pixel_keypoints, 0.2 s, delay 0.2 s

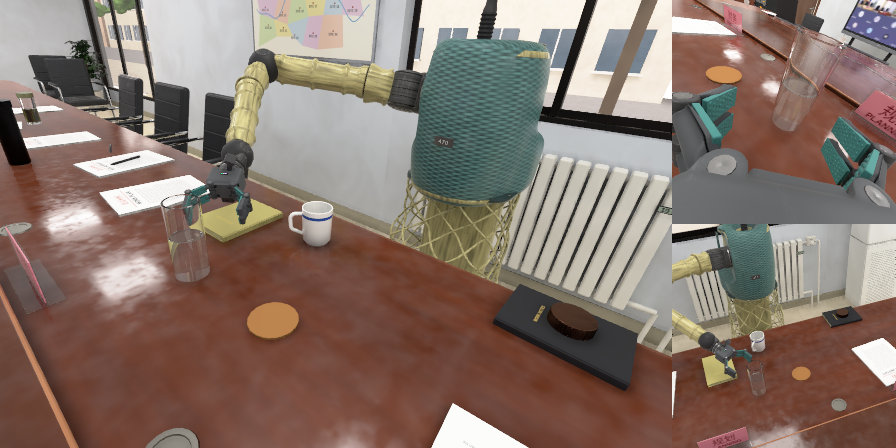R -282 -19 785, -5 73 -68, -100 -5 1, 112. Camera 459, 5 -89 -45

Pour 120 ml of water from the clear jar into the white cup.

R396445482398502465346489498
